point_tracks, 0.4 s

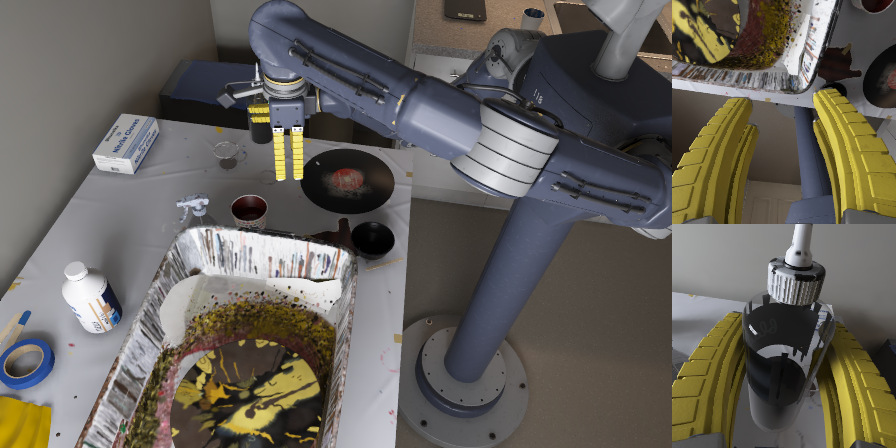R -217 -318 1329, -99 3 14, 7 -75 66, 60. L -85 -112 891, -4 66 75, -12 -75 65, 54. Camera 1105, 4 -66 -75
0: (297.5, 100.0, 1.312)
1: (250.6, 112.1, 1.302)
2: (255.8, 94.4, 1.355)
10: (284.9, 103.1, 0.801)
11: (285.8, 146.2, 0.915)
12: (288.4, 174.0, 0.866)

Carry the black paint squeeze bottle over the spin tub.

0: (301.6, 117.1, 1.263)
1: (255.8, 135.6, 1.238)
2: (254.0, 117.8, 1.284)
10: (276.1, 102.1, 0.812)
11: (277.0, 144.9, 0.925)
12: (280.4, 172.0, 0.878)
